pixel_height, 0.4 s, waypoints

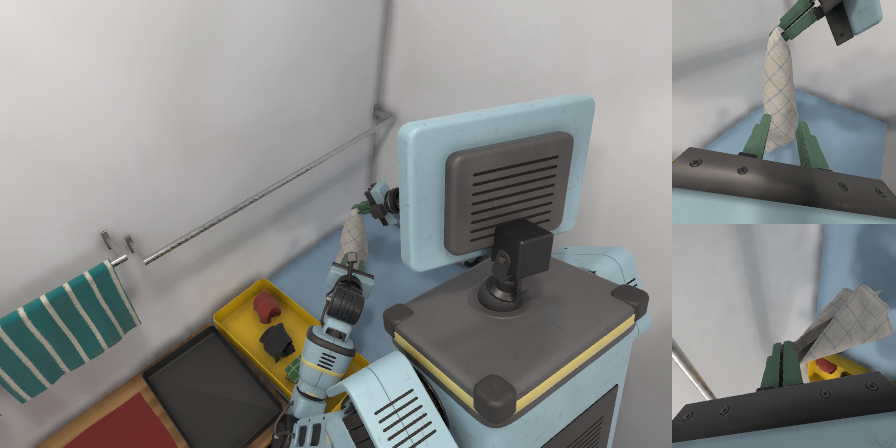R 78 794 877, -69 59 41, 52 80 -29, 2. L 66 864 740, 13 36 93, 95 22 -22, 35. Base. Camera 1099, 2 70 72, 100 -2 0

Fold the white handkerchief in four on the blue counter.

R352199342512491489501 L354267213507476485500 B500500500
